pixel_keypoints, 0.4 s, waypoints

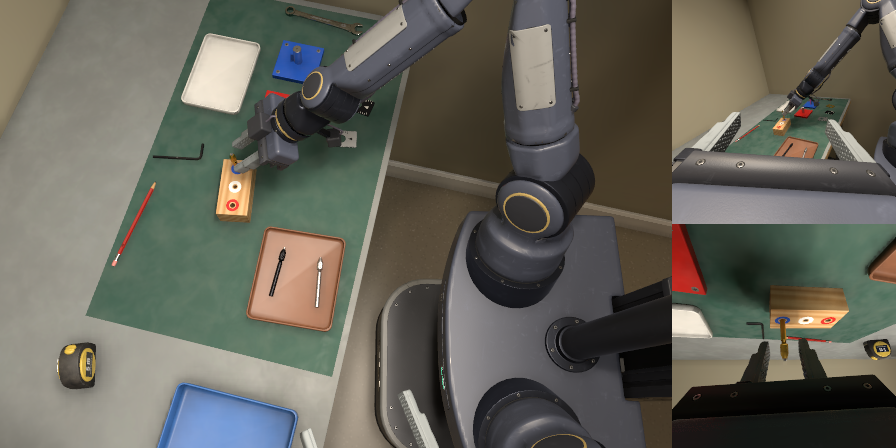R -165 -120 916, -71 31 64, 13 94 -32, 37. L 26 215 572, -36 -86 37, 91 -22 36, 110. Camera 919, 0 -33 -95

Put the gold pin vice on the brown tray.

R445357509400379508402422508 L567908500574761500468825500
